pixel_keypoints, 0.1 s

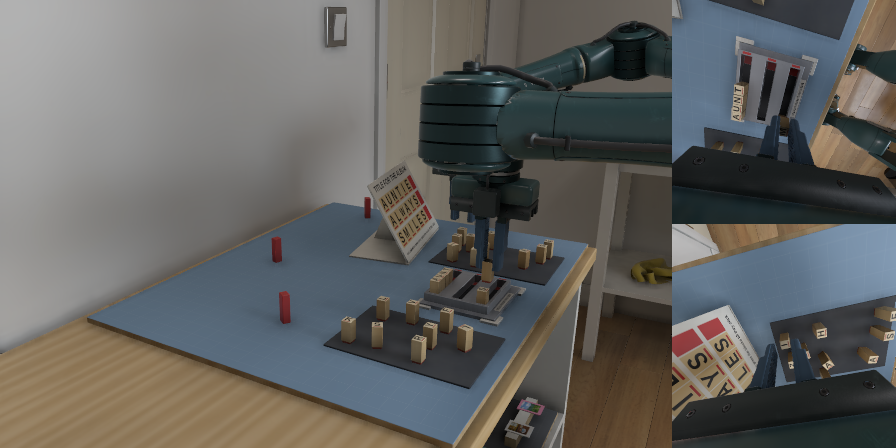R 234 -19 1168, 1 95 31, 86 15 -49, 21. L 220 52 912, 1 95 31, 86 15 -49, 13. Base. Camera 1222, -1 -95 -31

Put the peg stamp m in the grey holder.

L657434501658557504645553498 B500500500
